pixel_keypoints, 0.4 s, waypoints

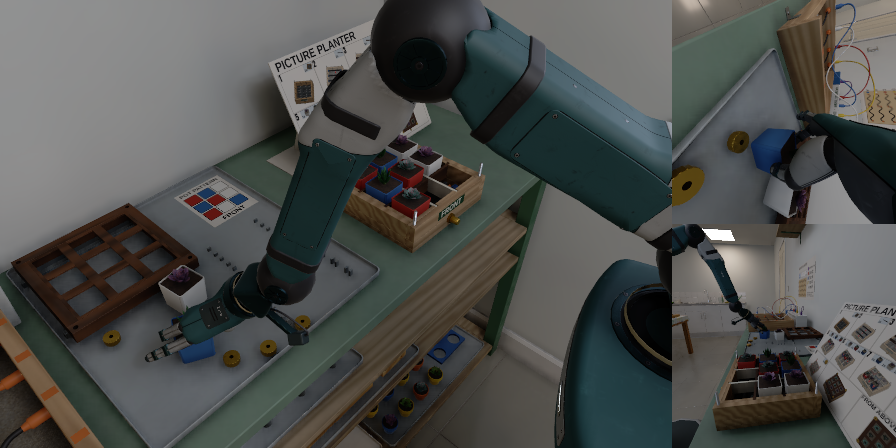R -203 161 855, -21 20 96, -89 36 -27, 70, tips 17 40 122, 26 143 97, 4 107 125. Base. Camera 730, -1 -76 -65

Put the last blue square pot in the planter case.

R367622476394618476347645481t500505498i500500500m500493501 B500500500
